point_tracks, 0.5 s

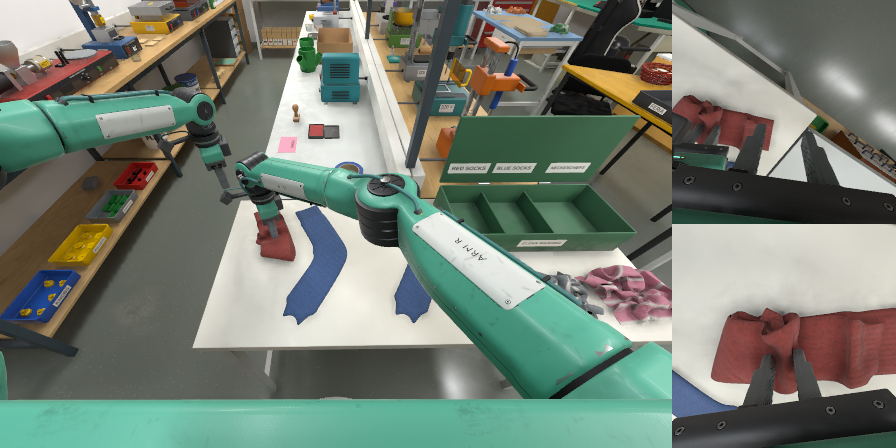R -190 20 773, 5 74 67, -42 -59 69, 22. L -323 -128 738, 0 65 76, -44 -68 59, 40. Base. Head 0 49. Camera 631, 0 -66 -75
0: (262.4, 197.5, 0.693)
1: (273.8, 234.0, 0.759)
2: (270.3, 225.6, 0.788)
10: (206.6, 140.9, 0.647)
11: (220.6, 172.4, 0.756)
12: (224.4, 184.5, 0.720)
base: (0.000, 0.000, 0.000)
head: (-0.001, 0.849)

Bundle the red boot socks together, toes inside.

0: (260.6, 193.2, 0.686)
1: (272.0, 229.4, 0.757)
2: (268.0, 219.9, 0.786)
10: (206.7, 140.9, 0.647)
11: (220.6, 172.4, 0.756)
12: (224.4, 184.5, 0.720)
